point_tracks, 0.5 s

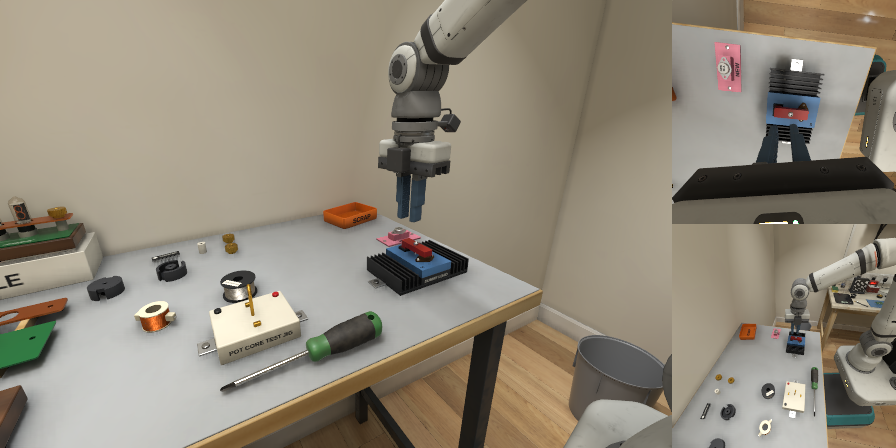R 127 -20 547, 3 94 35, 62 26 -74, 16. Base. Camera 1107, -3 -94 -35
0: (412.5, 140.5, 0.505)
1: (400.3, 209.2, 0.561)
2: (416.8, 214.1, 0.534)
base: (0.000, 0.000, 0.000)

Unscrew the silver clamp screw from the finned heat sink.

0: (419.8, 160.7, 0.513)
1: (407.0, 226.6, 0.568)
2: (423.6, 232.2, 0.542)
